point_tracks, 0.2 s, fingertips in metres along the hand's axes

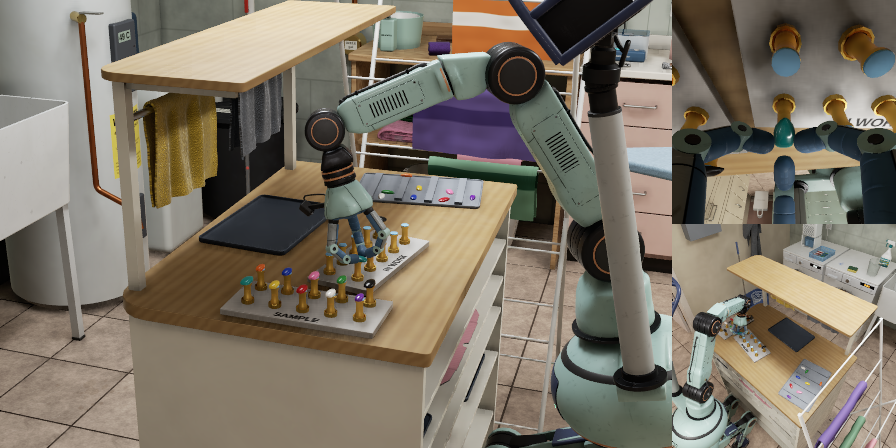R 52 65 1761, 29 94 20, 82 -35 45, 17, tips 0 -18 132, 16 9 133, -12 7 130. Base. Camera 1600, 0 -93 -36
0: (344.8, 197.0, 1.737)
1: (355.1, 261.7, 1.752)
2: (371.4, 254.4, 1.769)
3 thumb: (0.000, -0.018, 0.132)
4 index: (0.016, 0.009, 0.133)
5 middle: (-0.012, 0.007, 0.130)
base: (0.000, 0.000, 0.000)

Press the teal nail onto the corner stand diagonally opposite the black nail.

0: (344.6, 198.2, 1.739)
1: (358.2, 261.4, 1.757)
2: (367.9, 257.0, 1.767)
3 thumb: (0.000, -0.016, 0.131)
4 index: (0.013, 0.005, 0.131)
